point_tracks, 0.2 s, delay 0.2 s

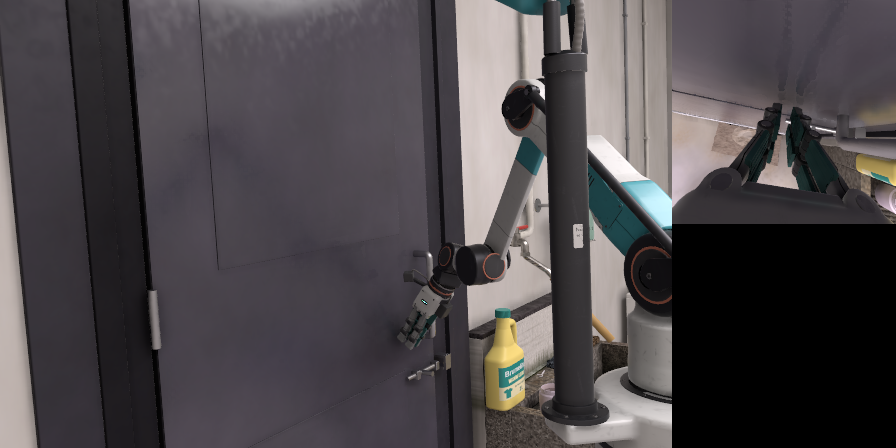R 190 287 1654, -39 81 44, 64 -11 76, 15. Camera 1537, -6 -99 -8
0: (431.1, 300.2, 1.601)
1: (405.8, 337.4, 1.640)
2: (413.3, 334.1, 1.667)

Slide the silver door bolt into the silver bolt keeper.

0: (457.3, 321.7, 1.608)
1: (429.4, 359.5, 1.639)
2: (440.7, 353.9, 1.681)
